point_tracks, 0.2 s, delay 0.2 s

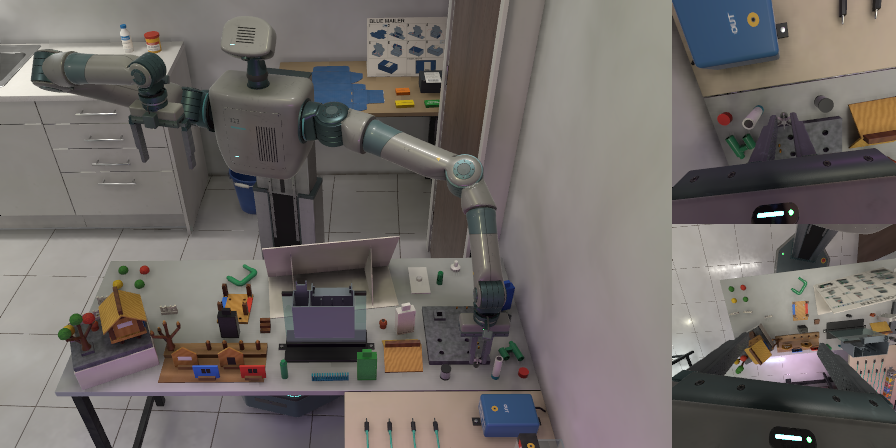R -450 -172 1660, 2 77 63, 96 15 -22, 128. L 403 382 1761, 2 77 63, -100 1 2, 24. Base. Camera 1491, -2 -77 -63
0: (158.1, 119.7, 1.584)
1: (142.6, 155.6, 1.676)
2: (192.5, 162.6, 1.644)
10: (482.0, 329.0, 1.685)
11: (468.8, 357.0, 1.762)
12: (484.3, 357.0, 1.761)
base: (0.000, 0.000, 0.000)

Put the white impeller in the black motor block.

0: (158.1, 119.8, 1.584)
1: (142.5, 155.6, 1.676)
2: (192.5, 162.6, 1.644)
10: (490.8, 309.0, 1.700)
11: (478.7, 336.1, 1.781)
12: (490.8, 339.0, 1.772)
